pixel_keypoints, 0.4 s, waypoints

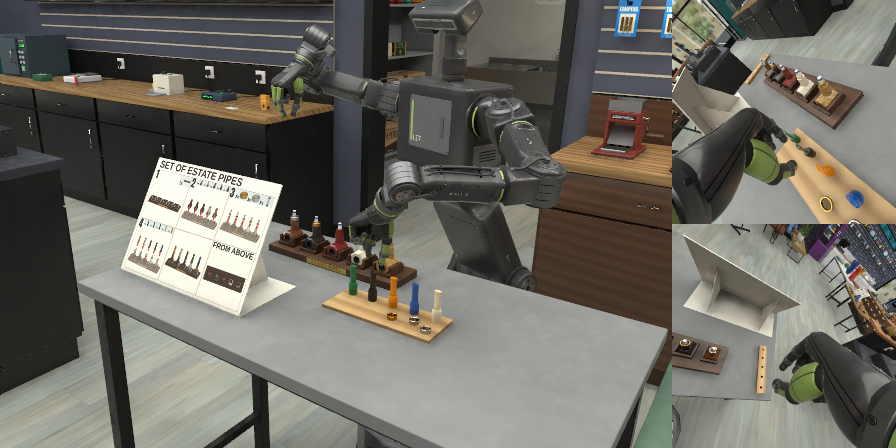R -134 -316 1746, 0 94 34, -83 18 -53, 6, tips 15 32 124, 15 62 125, 7 44 74, -10 40 66, -21 39 59. L 86 69 1352, 0 94 34, 53 29 -79, 18, tips 15 -24 124, 15 -70 125, 7 -43 74, -10 -40 66, -21 -39 60. Base. Camera 642, 1 -94 -34

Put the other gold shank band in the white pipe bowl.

R451267500455331499449333501t500500500i500500500m500500500r500500500l500500500 L555515465559599466547589465t500500500i500500500m500500500r500500500l500500499 B500500500
